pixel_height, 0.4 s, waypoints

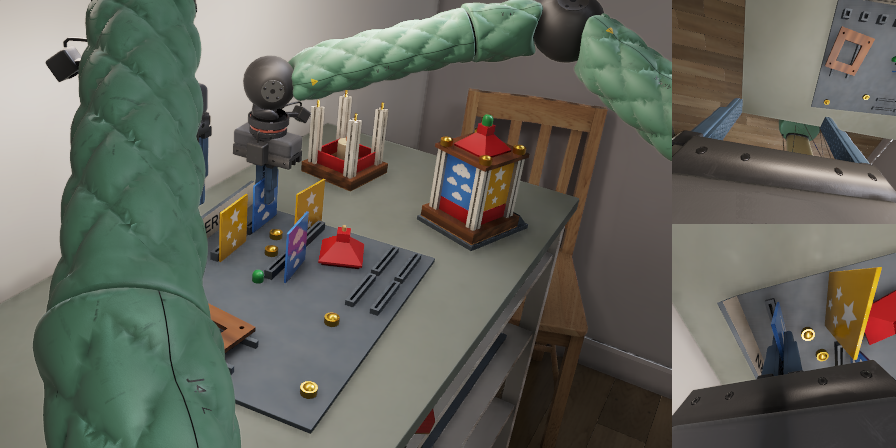R -72 641 1244, 0 100 0, 90 0 -43, 3. L -145 370 664, 0 100 0, 52 0 85, 110. Base. Camera 709, 4 48 87, 100 -8 0

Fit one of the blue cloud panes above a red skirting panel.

R272159129499503501498 L152212340 B500500500
